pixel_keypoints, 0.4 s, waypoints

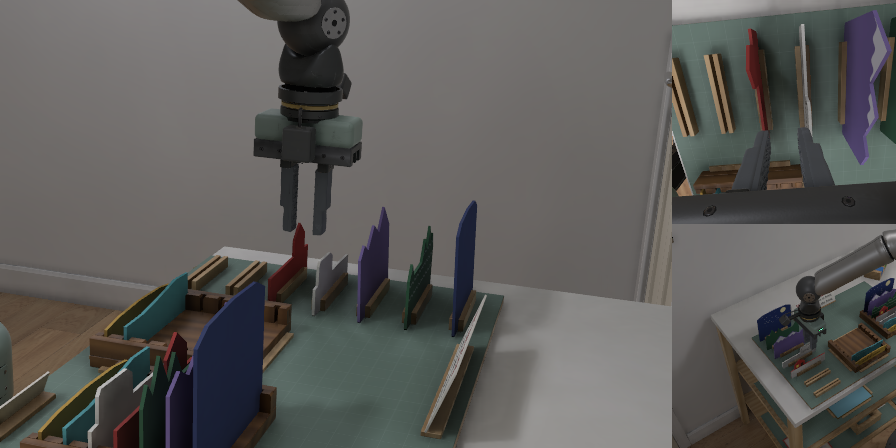R -35 -3 1101, -5 96 28, 96 12 -25, 24. Base. Camera 413, 5 -96 -28

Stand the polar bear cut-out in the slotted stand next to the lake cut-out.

R505377538482523537517530538 B500500500
